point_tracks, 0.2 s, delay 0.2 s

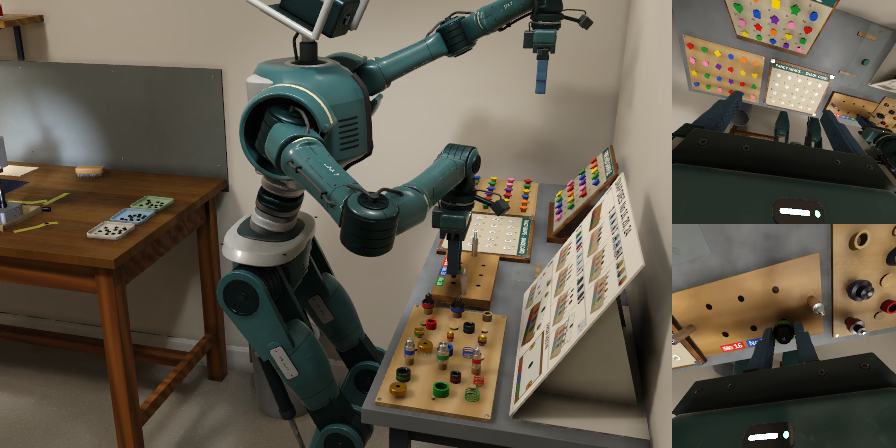R 230 79 1474, 0 94 35, -28 34 -90, 28. L 458 -314 1692, 1 93 36, -26 35 -90, 110. Base. Camera 655, -1 -93 -36
0: (456.2, 205.4, 1.431)
1: (454.7, 258.9, 1.495)
2: (451.3, 268.5, 1.452)
10: (544.8, 27.1, 1.649)
11: (539.5, 87.6, 1.633)
12: (540.4, 77.3, 1.751)
base: (0.000, 0.000, 0.000)

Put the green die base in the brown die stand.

0: (456.6, 208.9, 1.434)
1: (454.7, 262.9, 1.495)
2: (451.8, 271.1, 1.458)
10: (544.8, 27.1, 1.649)
11: (539.5, 87.6, 1.634)
12: (540.4, 77.2, 1.751)
